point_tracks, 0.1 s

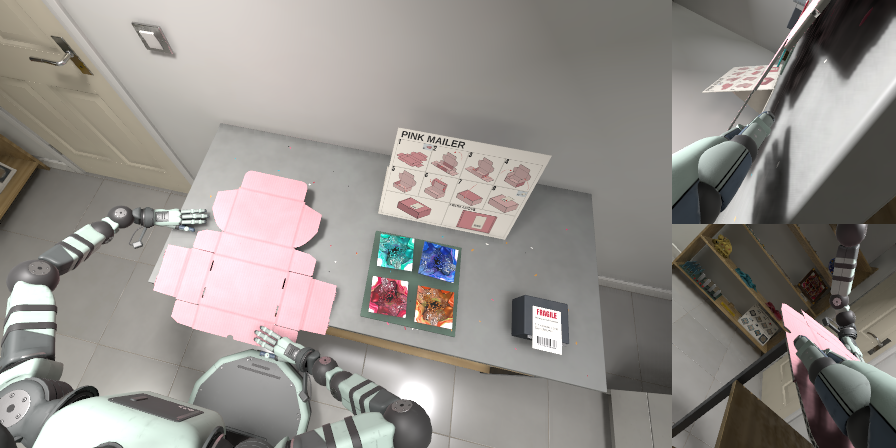R -170 379 1004, -33 22 92, -82 -54 -16, 25, tips 46 87 62, 22 120 81, 4 129 85, -14 123 80. L -499 -1 1134, 38 13 92, -92 16 36, 25, tips 47 -87 63, 22 -121 81, 4 -129 86, -15 -122 82. Base. Camera 1819, 0 -39 -92
0: (286.6, 353.6, 0.894)
1: (285.3, 351.5, 1.008)
2: (272.7, 344.3, 1.000)
3: (0.046, 0.087, 0.062)
4: (0.022, 0.120, 0.081)
5: (0.004, 0.129, 0.085)
6: (-0.014, 0.123, 0.080)
10: (159.2, 217.6, 1.024)
11: (184.5, 223.7, 1.142)
12: (194.5, 221.6, 1.126)
13: (0.047, -0.087, 0.063)
14: (0.022, -0.121, 0.081)
15: (0.004, -0.129, 0.086)
16: (-0.015, -0.122, 0.082)
base: (0.000, 0.000, 0.000)

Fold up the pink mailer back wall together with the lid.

0: (286.4, 353.1, 0.896)
1: (285.3, 351.1, 1.010)
2: (272.7, 343.9, 1.003)
3: (0.047, 0.087, 0.063)
5: (0.004, 0.129, 0.086)
6: (-0.015, 0.122, 0.082)
10: (159.0, 217.6, 1.024)
11: (184.3, 223.6, 1.142)
12: (194.2, 221.6, 1.126)
13: (0.047, -0.088, 0.063)
14: (0.022, -0.120, 0.081)
16: (-0.014, -0.121, 0.082)
